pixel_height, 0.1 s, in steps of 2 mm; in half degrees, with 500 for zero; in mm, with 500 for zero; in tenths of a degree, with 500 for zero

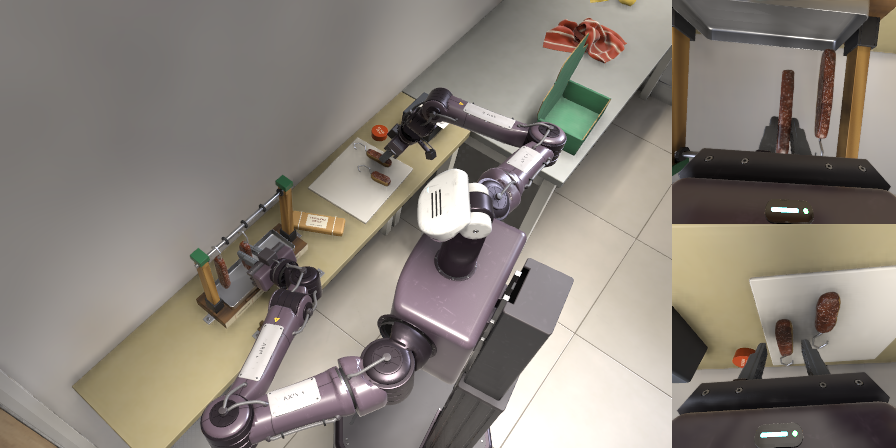R 188 1369 1197, -34 91 25, -59 0 -81, 49. L -193 1237 755, -72 33 61, -64 0 -77, 16. Base. Camera 2230, 2 83 56, 100 -2 0

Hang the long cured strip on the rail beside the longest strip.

R387155423500501500500 L241248497500499499498 B500500500
